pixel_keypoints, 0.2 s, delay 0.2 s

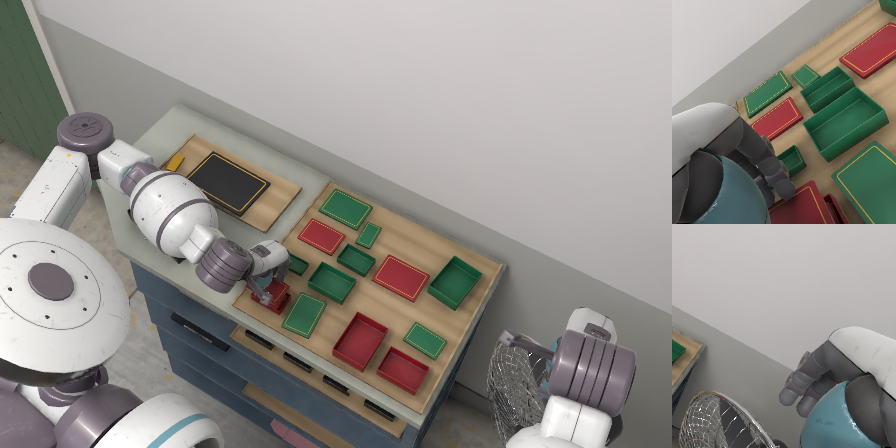R 344 215 1025, -3 58 82, 61 -64 47, 76, tips 22 10 153, 30 107 155, 6 106 155. L -149 134 1526, -6 56 83, -53 69 -50, 36, tips 21 -30 153, 30 -84 154, 6 -88 154. Base. Camera 2267, 3 -58 -81

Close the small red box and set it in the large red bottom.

R749656500709746499738674501t500500500i500500500m500500500 L436559516432609517442589512t501491498i500505499m500504499 B500500500
